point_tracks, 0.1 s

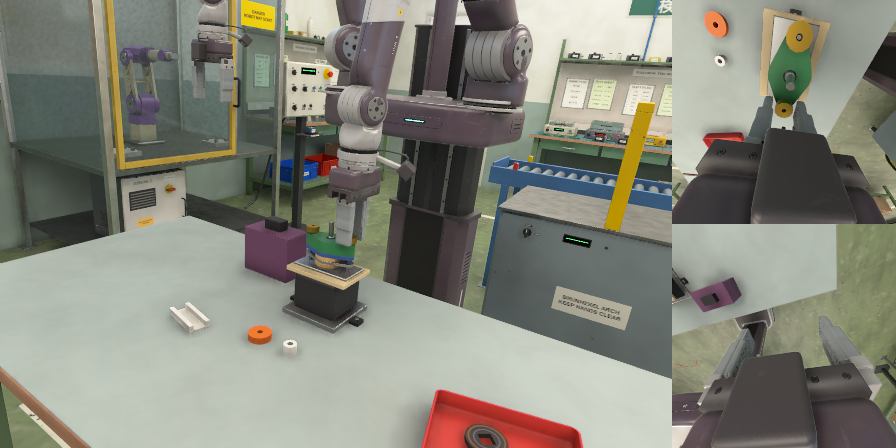R -294 -307 1074, -8 94 32, -77 -26 58, 94. L 26 20 805, -8 95 31, 57 -22 79, 32. Base. Camera 438, 7 -95 -31
0: (211.0, 40.2, 1.036)
1: (226.6, 96.6, 1.041)
2: (197.2, 92.1, 1.107)
10: (355.7, 168.0, 0.767)
11: (357.1, 230.9, 0.825)
12: (341.4, 237.7, 0.784)
base: (0.000, 0.000, 0.000)

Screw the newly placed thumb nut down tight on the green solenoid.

0: (210.9, 40.2, 1.036)
1: (226.6, 96.6, 1.041)
2: (197.2, 92.1, 1.107)
10: (355.6, 167.9, 0.767)
11: (351.1, 229.7, 0.828)
12: (347.9, 239.0, 0.780)
